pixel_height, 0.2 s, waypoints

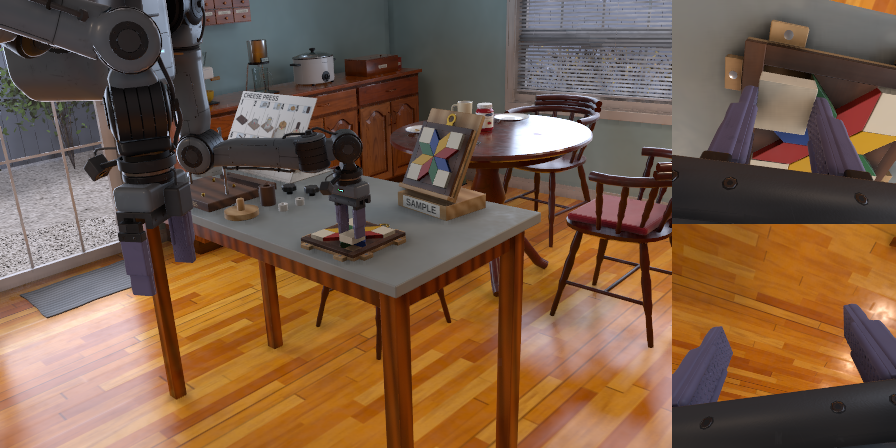R -244 327 783, 0 100 0, 27 0 96, 94. L 2 548 1479, 1 100 0, -69 0 72, 43. Base. Camera 607, -2 34 94, 100 7 0

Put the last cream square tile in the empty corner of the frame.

R165268279 L351233050500499500490 B500500500
